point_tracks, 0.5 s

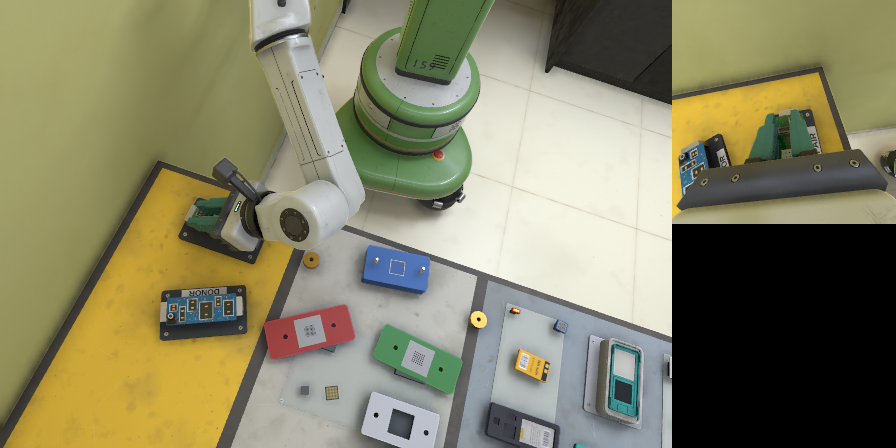R -214 -13 720, -81 -1 59, 30 -86 40, 20. Base. Camera 1591, 11 -39 -92
0: (254.3, 214.7, 0.649)
1: (196.5, 225.8, 0.712)
2: (207.1, 204.4, 0.728)
base: (0.000, 0.000, 0.000)

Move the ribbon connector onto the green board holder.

0: (254.8, 219.0, 0.666)
1: (200.8, 224.5, 0.733)
2: (205.9, 214.0, 0.741)
